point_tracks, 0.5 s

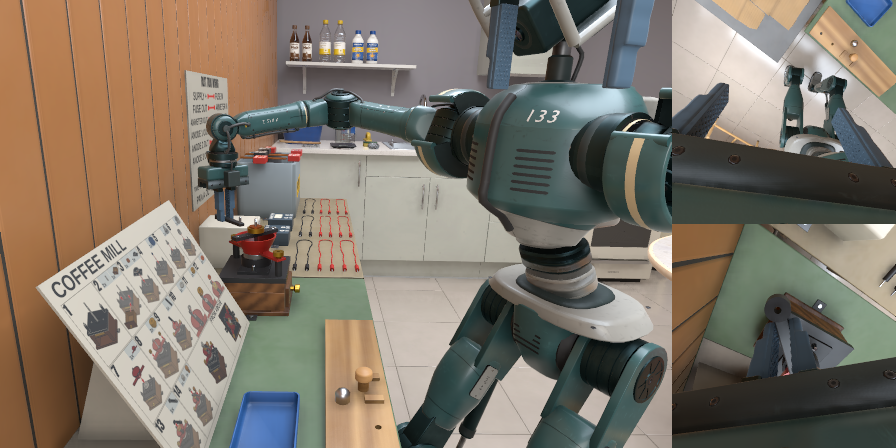R -267 -20 1104, -3 96 27, 70 -17 69, 13. L 183 -127 390, -3 96 27, -43 -25 87, 110. Base. Camera 1224, 3 -96 -26
0: (222.4, 164.9, 1.072)
1: (218.2, 215.6, 1.092)
2: (230.1, 213.4, 1.115)
10: (573.4, -87.9, 0.358)
11: (494.2, 75.5, 0.446)
12: (624.5, 70.4, 0.333)
base: (0.000, 0.000, 0.000)

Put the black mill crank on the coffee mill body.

0: (232.2, 161.0, 1.071)
1: (231.1, 211.6, 1.095)
2: (236.0, 209.9, 1.112)
